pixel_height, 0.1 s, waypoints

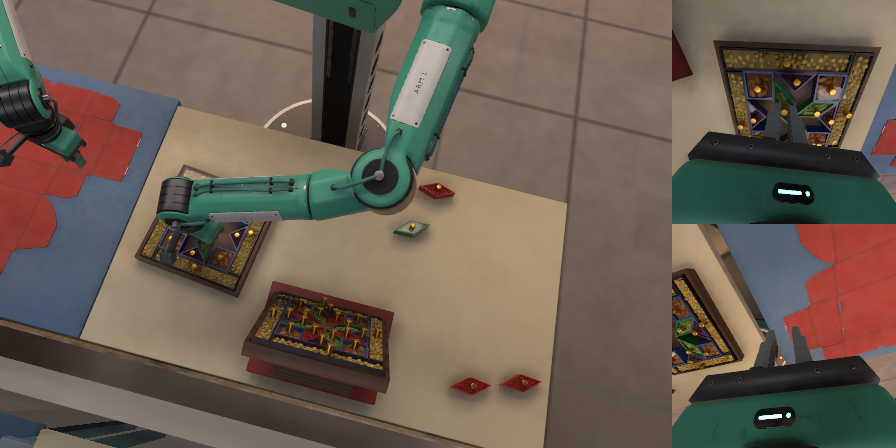R -515 987 487, 0 100 0, -91 0 42, 24. L -238 1048 334, 0 100 0, -88 0 48, 11. Base. Camera 1139, 5 94 33, 100 -5 0

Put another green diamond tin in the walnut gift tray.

R073158152 L204239070500500500489 B500500500
